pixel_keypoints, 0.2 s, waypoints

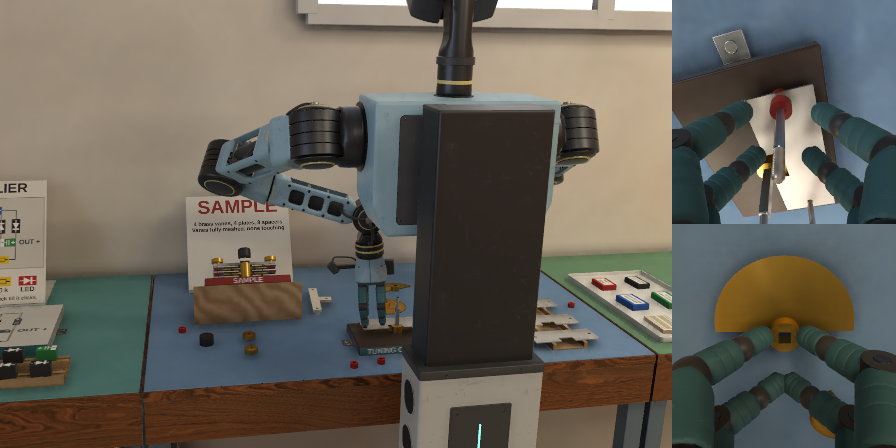R 259 118 1985, -10 96 27, -9 26 -96, 15, tips 19 -15 130, 19 16 131, -19 5 127, -19 -5 127. L 80 194 1630, 7 96 26, 6 -26 96, 39, tips 18 26 131, 19 -29 131, -19 -21 131, -19 22 131. Base. Camera 666, 2 -96 -26

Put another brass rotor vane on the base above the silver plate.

R597476443589545437593548444t500522489i500467481m500478485r500522485 L534531494538602496537619492t500503500i500501500m500494500r500506500 B501500500
